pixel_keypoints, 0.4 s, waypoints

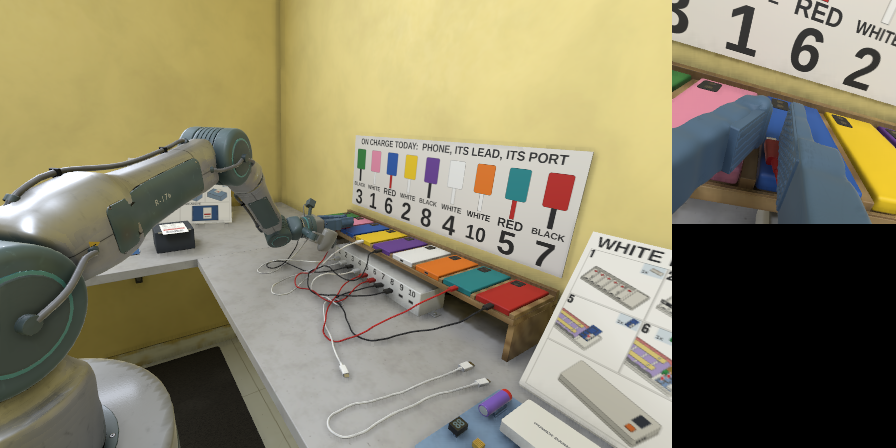R 43 -8 1078, 87 -11 48, 49 26 -83, 11. Base. Camera 426, 4 -96 -28

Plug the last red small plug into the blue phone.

R478502499508495499513498498
